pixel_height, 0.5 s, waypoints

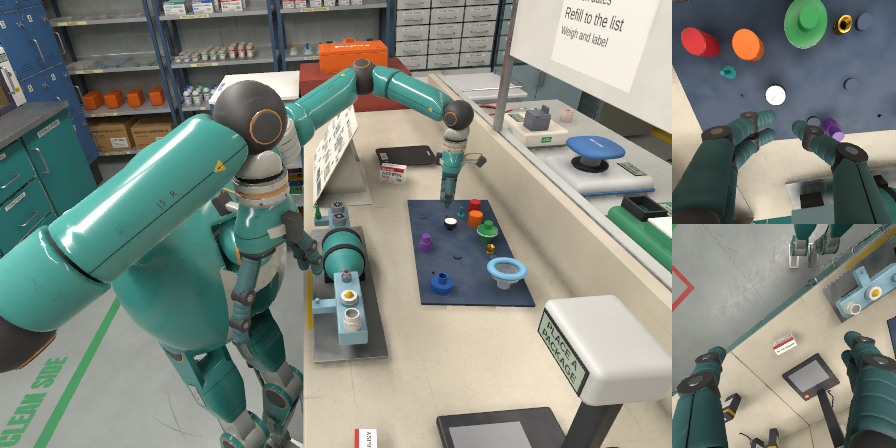R -91 369 408, 0 100 0, 51 0 86, 126, tips 0 -75 146, 12 74 147, -12 74 147. L 278 579 1001, -1 100 1, -24 0 -97, 17, tips 0 18 145, 12 -17 147, -12 -17 147. Base. Camera 694, -2 54 84, 100 5 0

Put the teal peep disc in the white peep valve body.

R278294325 L461194078500488500499t500500500i500500500m500500500 B500500500
